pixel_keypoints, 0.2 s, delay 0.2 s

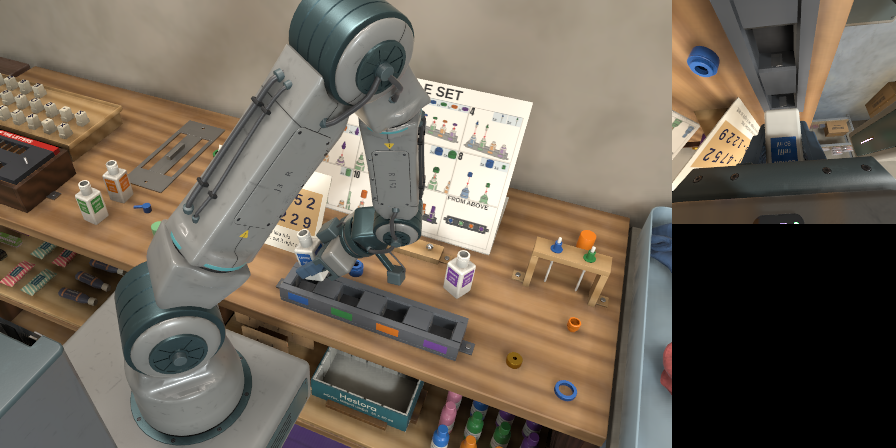R -45 68 1021, -62 35 71, -41 62 -66, 37. Base. Camera 832, 0 -73 -68

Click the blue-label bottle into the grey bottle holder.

R540559515491556502479585506 B500500500
